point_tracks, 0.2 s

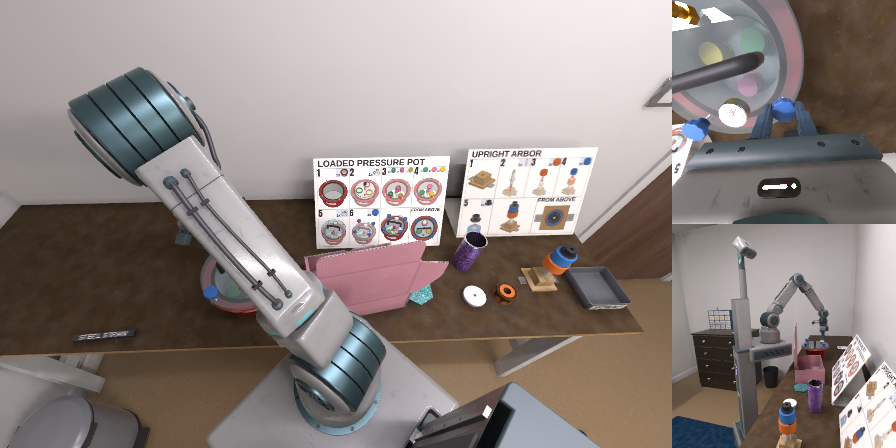R -333 59 812, -2 63 77, -100 -2 0, 31. Base. Head -47 50. Camera 820, 1 -64 -77
0: (200.8, 216.1, 0.719)
1: (224.7, 244.4, 0.812)
2: (206.3, 244.0, 0.812)
base: (0.000, 0.000, 0.000)
head: (-0.819, 0.873)

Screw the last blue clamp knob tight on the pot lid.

0: (201.9, 216.7, 0.721)
1: (218.8, 246.2, 0.811)
2: (213.4, 243.3, 0.817)
